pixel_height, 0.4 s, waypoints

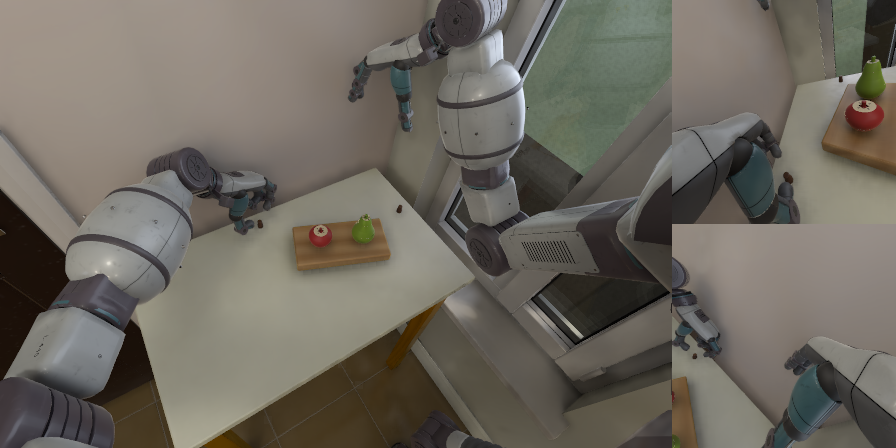R 124 445 653, 0 100 0, -72 0 69, 119, tips 21 -14 152, 30 130 154, 6 130 155. L -144 693 537, 17 98 -10, -48 0 -88, 28, tips 24 -25 133, 25 -91 135, 9 -54 93. Camera 723, 5 79 61, 100 -6 0

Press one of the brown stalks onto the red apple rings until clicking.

R379107278 L258217028500500500494t500495500i501505500m500501500
